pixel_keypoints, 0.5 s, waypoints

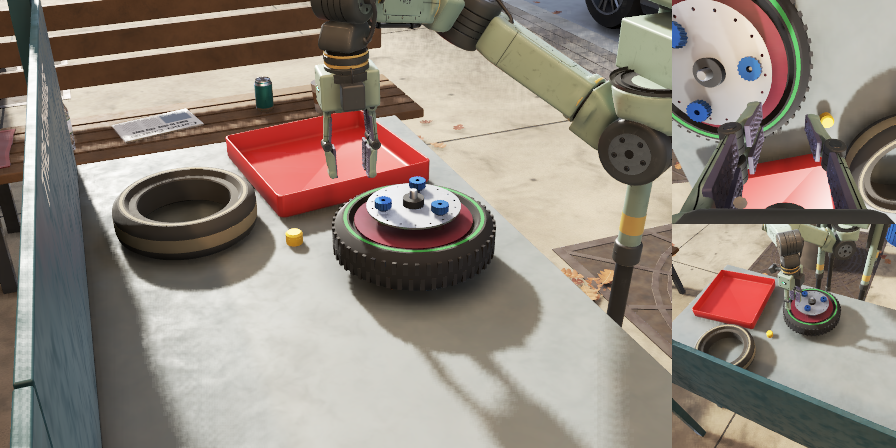R 22 -91 1188, 5 87 49, -98 13 -14, 42. Camera 1547, -4 -87 -49

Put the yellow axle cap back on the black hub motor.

R450360569475461566436468567
